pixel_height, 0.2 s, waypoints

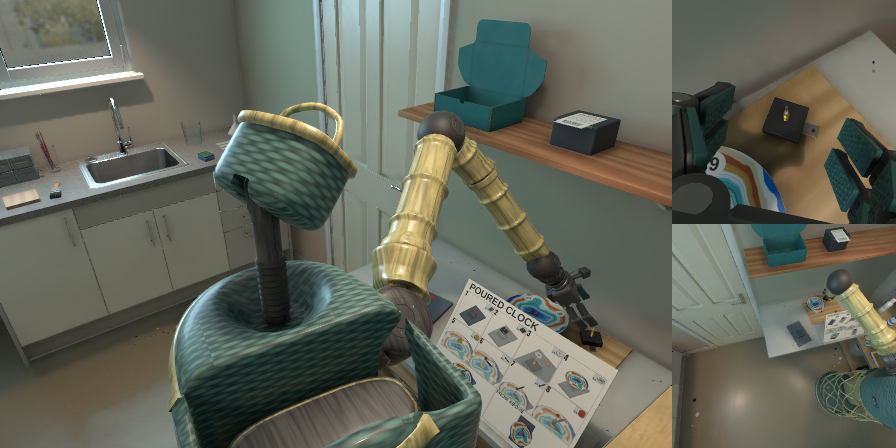R 699 935 1100, 66 75 2, -18 19 -97, 90. Base. Camera 1060, -2 49 87, 100 4 0

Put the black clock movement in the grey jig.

R585308126488510516500 B500500499
